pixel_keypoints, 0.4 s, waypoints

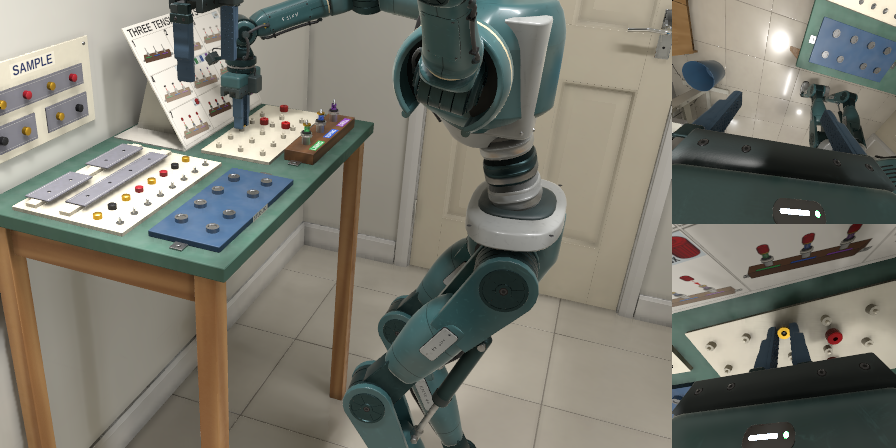R -218 -235 1706, -5 89 45, 34 -41 84, 17. L -168 -216 978, -5 89 45, 32 -42 85, 110. Base. Camera 1466, 5 -89 -45

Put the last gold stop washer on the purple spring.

R426240494423321496429316493 L370127500 B500500500
